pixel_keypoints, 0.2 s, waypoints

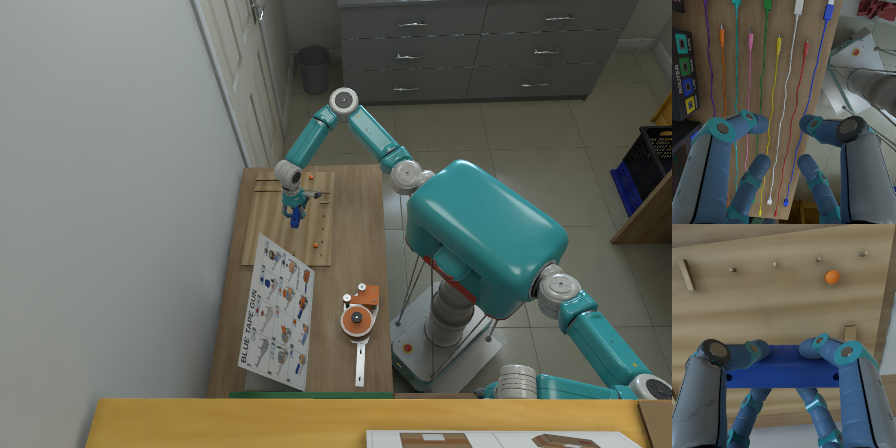R -141 -46 1649, 6 55 83, -80 53 -29, 37, tips 0 -26 122, 27 0 122, 0 24 122, -24 0 123. L 378 444 1099, 5 55 83, -79 -49 37, 40, tips 0 27 123, 27 0 123, 0 -27 123, -27 0 123. Camera 1476, -5 -55 -83

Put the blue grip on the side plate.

R461467481470492481461502483t500514494i478500490m500478490r521500489 L668756500t500500500i500500500m500501499r501500500
